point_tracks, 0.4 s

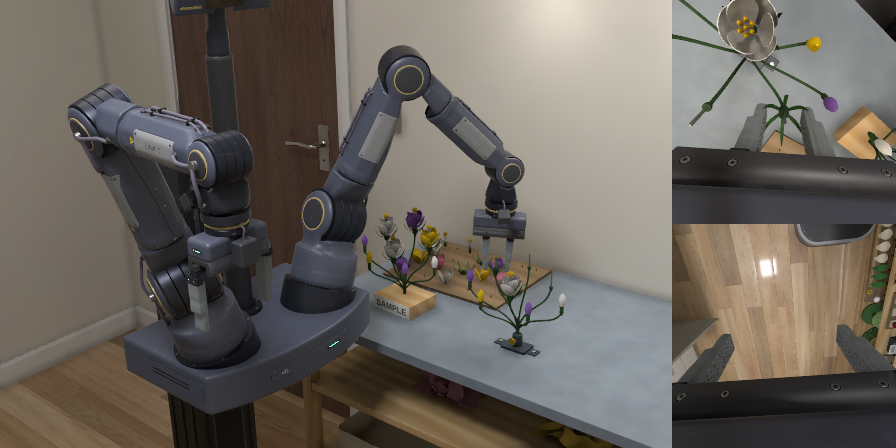R -147 120 1255, 4 93 36, 67 -30 68, 110. L 355 90 1924, -1 94 35, -98 -8 18, 36. Base. Camera 973, -4 -93 -36
0: (226.3, 228.7, 1.211)
1: (198.6, 322.6, 1.210)
2: (266.0, 290.1, 1.299)
10: (499.4, 212.7, 1.882)
11: (482.3, 262.4, 1.929)
12: (507.7, 264.8, 1.919)
base: (0.000, 0.000, 0.000)

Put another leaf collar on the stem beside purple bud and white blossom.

0: (226.1, 228.7, 1.211)
1: (198.4, 322.6, 1.210)
2: (265.8, 290.1, 1.299)
10: (499.4, 213.0, 1.882)
11: (478.3, 262.3, 1.931)
12: (511.9, 265.4, 1.917)
